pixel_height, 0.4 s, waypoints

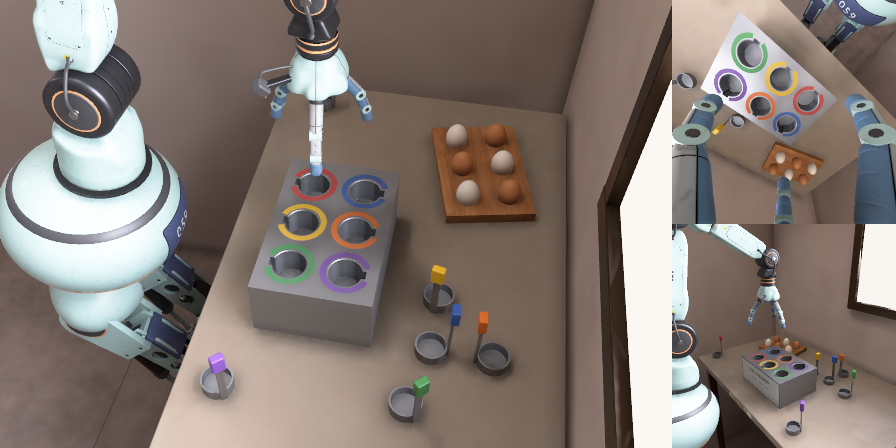R -29 781 882, 0 100 0, 5 0 100, 142, tips 0 -82 147, 71 41 147, -71 41 147. Base. Camera 1088, 0 75 66, 100 1 0

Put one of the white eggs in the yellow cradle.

R319129306 B518538475
